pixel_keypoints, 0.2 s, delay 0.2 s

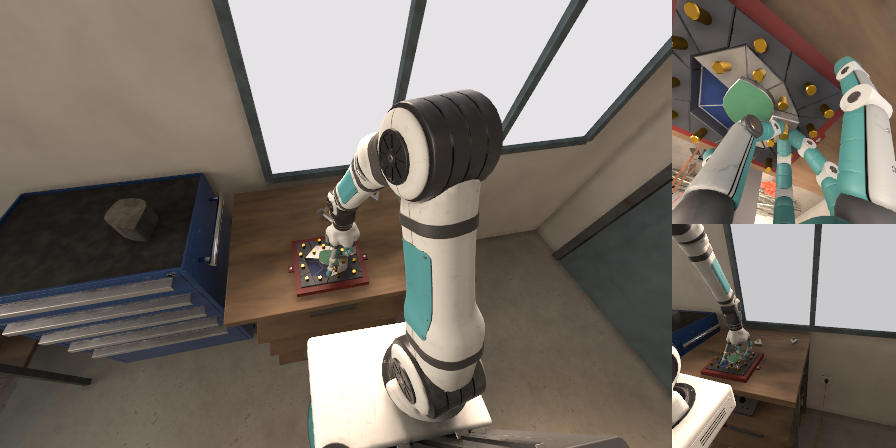R 22 89 866, 1 60 80, 99 11 -10, 6, tips 0 -12 146, 89 -29 145, 7 9 147, -6 9 146, -95 -31 143. Base. Camera 804, 0 -62 -79

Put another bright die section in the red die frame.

R506510508503538507507540508t500512493i500500500m492491493r510491492l495498497 B500500500
